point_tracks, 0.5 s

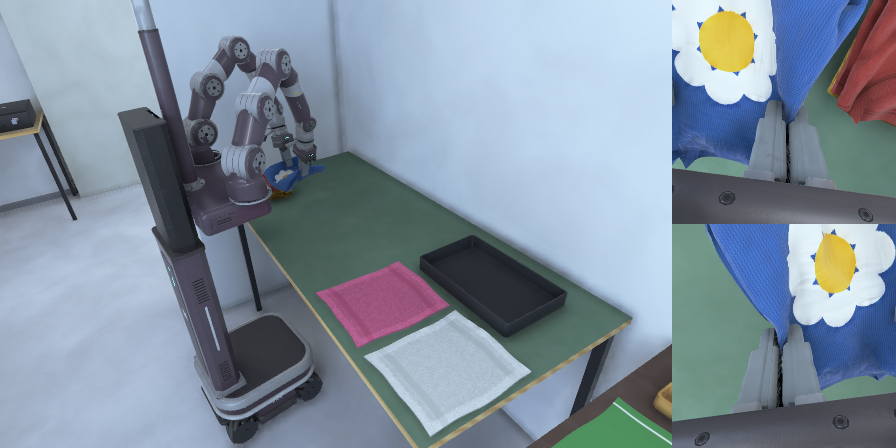R -128 -206 1672, -8 73 68, -58 -59 56, 7. L -198 -250 1754, 23 92 32, -54 -16 83, 6. Base. Camera 1629, -7 -85 -52
0: (303.6, 144.8, 1.590)
1: (304.5, 172.5, 1.664)
2: (300.8, 168.9, 1.680)
10: (279.5, 134.0, 1.715)
11: (285.8, 162.4, 1.765)
12: (288.7, 162.7, 1.743)
base: (0.000, 0.000, 0.000)

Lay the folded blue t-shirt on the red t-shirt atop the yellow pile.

0: (303.6, 144.8, 1.591)
1: (304.3, 172.3, 1.666)
2: (301.0, 169.0, 1.680)
10: (279.5, 134.0, 1.716)
11: (285.9, 162.4, 1.765)
12: (288.6, 162.6, 1.745)
base: (-0.069, 0.130, -0.056)
